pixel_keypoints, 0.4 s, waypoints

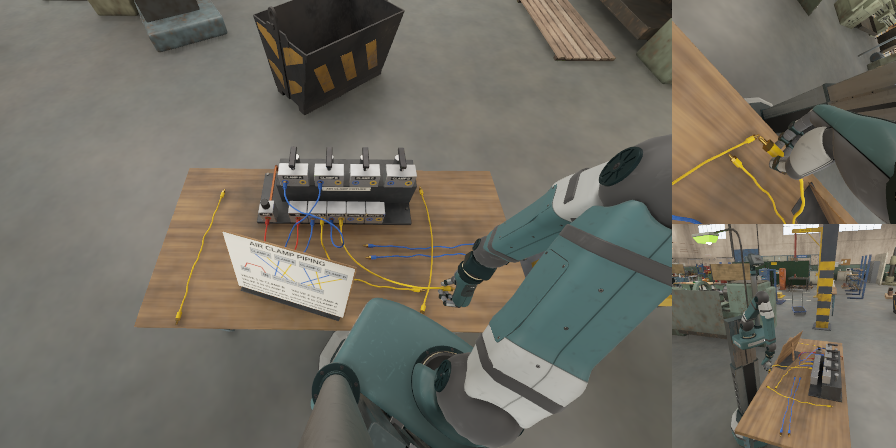R 336 200 774, -17 11 98, -4 99 -12, 8, tips 15 34 124, 22 59 125, 4 56 125. Base. Head 34 63. Camera 1811, 0 -45 -89

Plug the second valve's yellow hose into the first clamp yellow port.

R638601463608584467608593470t503524491i499484494m501492496 B500500500 E500500
